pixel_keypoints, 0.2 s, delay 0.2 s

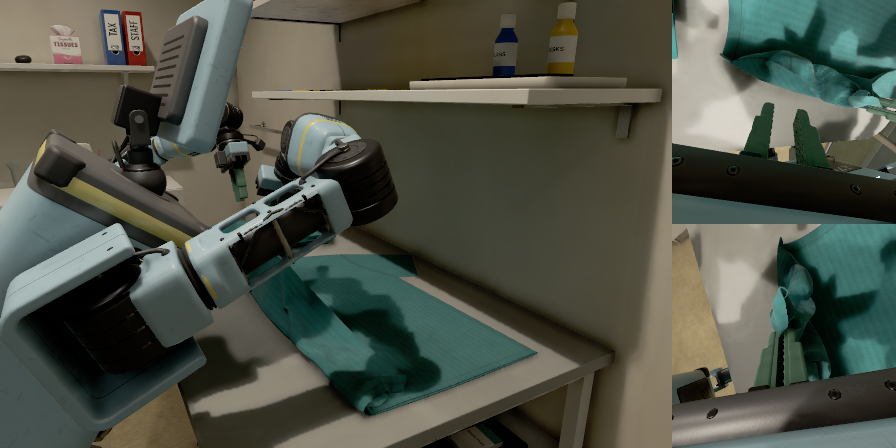R -145 -13 1036, -38 72 58, 90 15 40, 3. L -237 -72 1169, 21 97 -8, 46 -17 -87, 22. Base. Camera 1236, 0 -96 -27

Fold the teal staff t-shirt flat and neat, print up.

R435423477409486469422492473 L394383508405448507401454507 B500500500
